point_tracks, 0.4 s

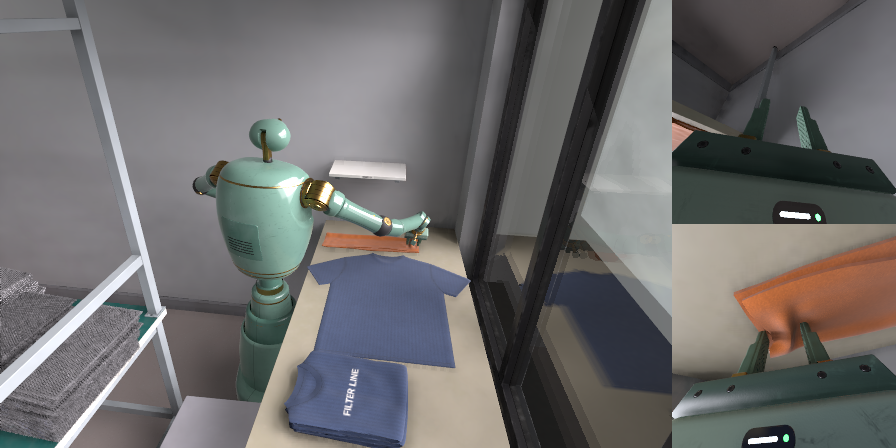R 400 98 2075, -1 55 84, -99 -12 6, 45. L -327 30 2166, 34 69 64, -56 -40 73, 39. Base. Camera 1877, 1 -88 -47
0: (416.1, 229.5, 1.974)
1: (418.2, 242.5, 2.073)
2: (405.7, 241.0, 2.077)
10: (264.9, 212.8, 2.090)
11: (272.5, 226.3, 2.188)
12: (277.3, 230.7, 2.145)
base: (0.000, 0.000, 0.000)

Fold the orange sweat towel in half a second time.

0: (416.0, 230.4, 1.977)
1: (418.0, 243.4, 2.076)
2: (405.6, 241.9, 2.080)
